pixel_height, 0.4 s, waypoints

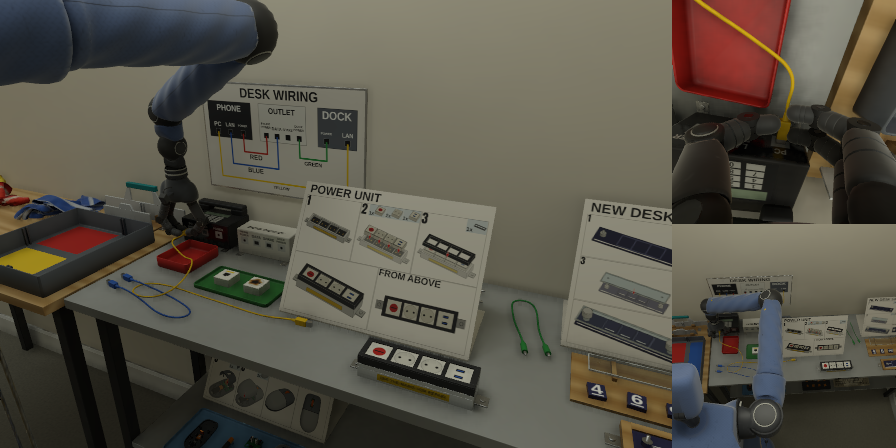R -441 558 1280, 0 100 3, -95 -1 30, 6, tips 0 -15 158, 15 12 159, -15 14 160. Base. Camera 593, 0 38 92, 100 0 0

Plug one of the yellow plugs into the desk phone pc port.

R184233037496500502494t500513492i500490495m500488494
